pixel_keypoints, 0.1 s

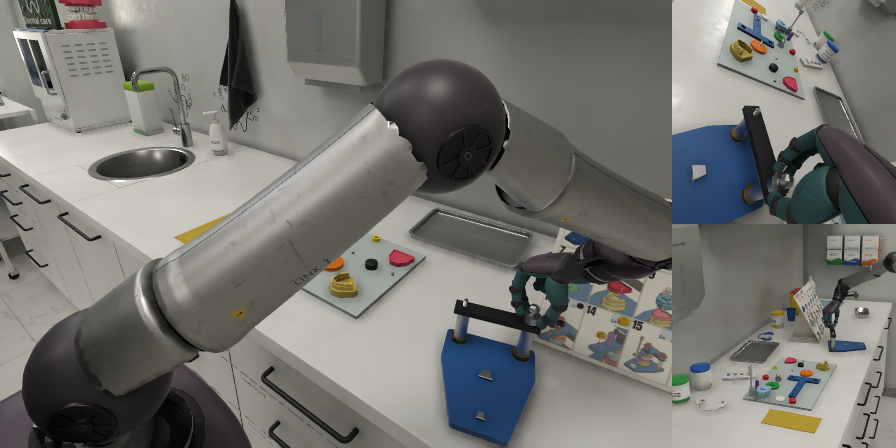R 319 146 652, 1 88 48, -40 -44 81, 20, tips 15 29 123, 23 63 125, 6 65 125, -10 40 64, -21 39 57. Base. Camera 549, -1 -88 -48

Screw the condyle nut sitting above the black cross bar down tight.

R713539498697641506693625490t501508498i500495498m500496498r500500497l501500498 B500500500
